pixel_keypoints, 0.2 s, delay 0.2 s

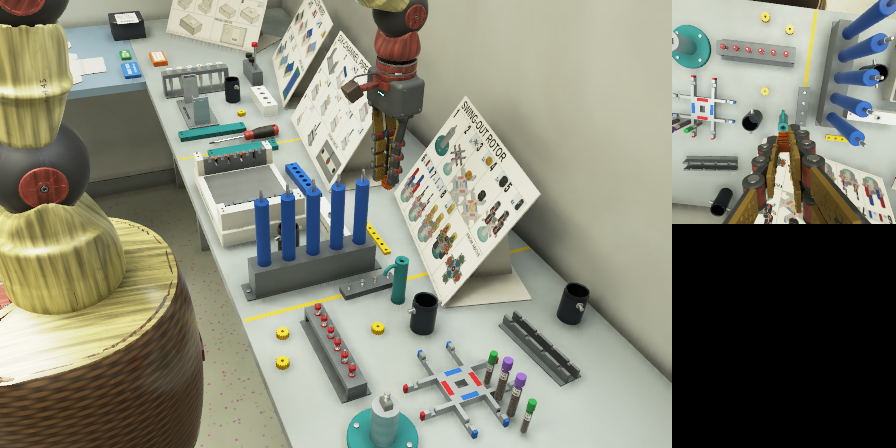R 92 -91 1100, -1 81 58, -52 -50 69, 11. Base. Camera 886, 3 -81 -59

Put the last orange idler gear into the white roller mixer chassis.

R537307506536408507530397505 B500500500
